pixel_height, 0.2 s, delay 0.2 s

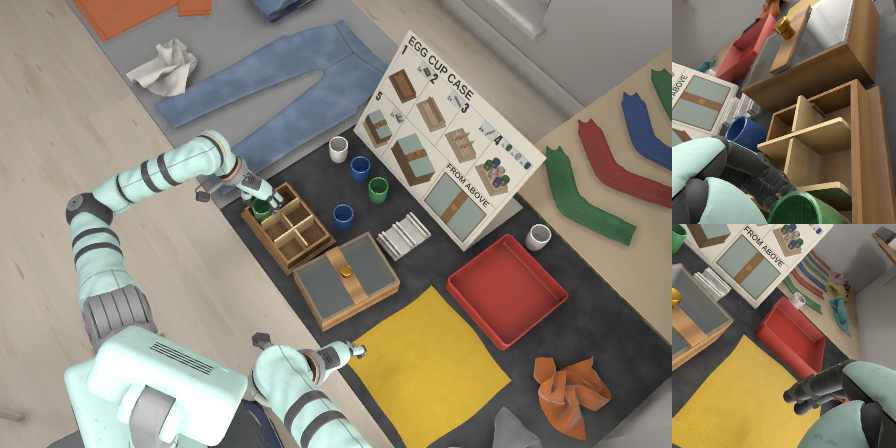R -9 1030 219, 0 100 0, 89 0 46, 81, tips 13 -10 103, 18 89 104, 3 90 105. L -171 1160 603, 0 100 0, -98 0 20, 39, tips 12 -11 105, 19 -63 105, 3 -62 105. Base. Camera 1228, 0 90 43, 100 0 0

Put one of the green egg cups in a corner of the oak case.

R332362198 L262205067500500500507t500504500i500496500m500496500
